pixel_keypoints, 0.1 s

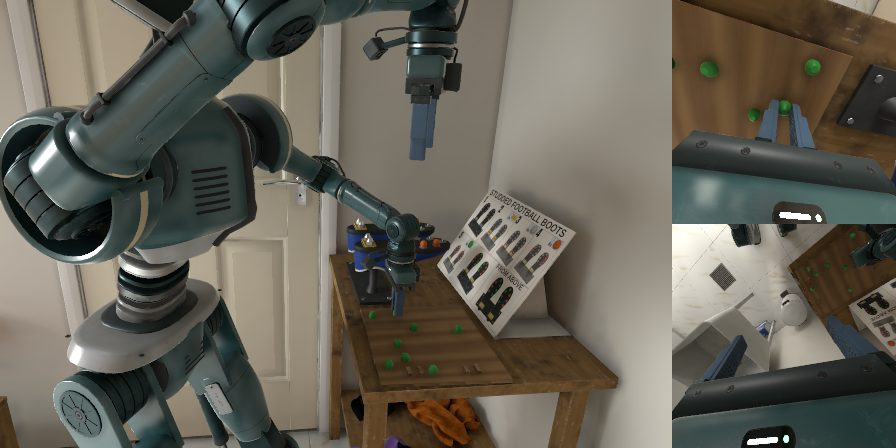R 126 -116 653, -2 95 32, 28 -30 91, 110. L 150 207 1090, -2 95 32, -12 -31 94, 16. Base. Camera 583, 2 -95 -32

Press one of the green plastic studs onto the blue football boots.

R592251500 L565530493561595487563601500 B500500500
